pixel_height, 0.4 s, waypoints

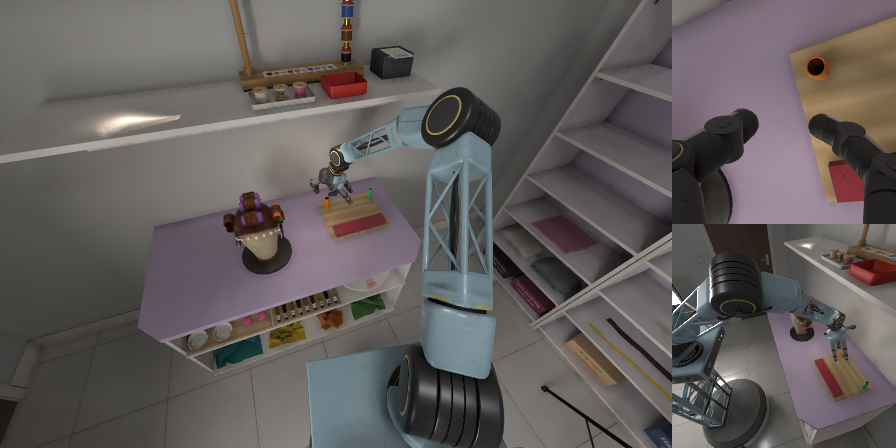R -54 767 888, -30 90 31, 95 31 3, 42, tips 0 -34 176, 30 125 157, 0 31 178, -30 125 157. Base. Camera 938, 0 74 67, 100 0 0

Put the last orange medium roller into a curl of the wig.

R326189131475462464501t500500500i500500500m500500500r500501500 B500500500
